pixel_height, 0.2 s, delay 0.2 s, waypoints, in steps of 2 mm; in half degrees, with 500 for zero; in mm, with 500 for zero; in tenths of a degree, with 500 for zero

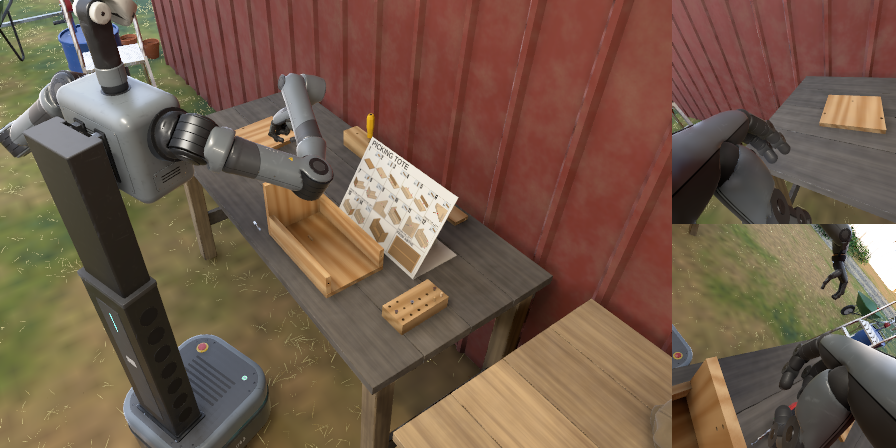R -167 929 1474, 9 99 6, -93 6 37, 7, tips 17 30 108, 25 63 109, 6 44 75, -13 40 67. L -748 1017 1791, 44 90 -4, -21 6 -98, 64, tips 17 -6 123, 27 -87 125, 6 -87 124, -16 -87 121. Base. Camera 2048, -1 66 76, 100 1 0

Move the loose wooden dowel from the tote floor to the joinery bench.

R290154544497478502501t499499500i500500500m500500499r500500500 L139117516500500500501t500501500i500501500m500500500r500500500
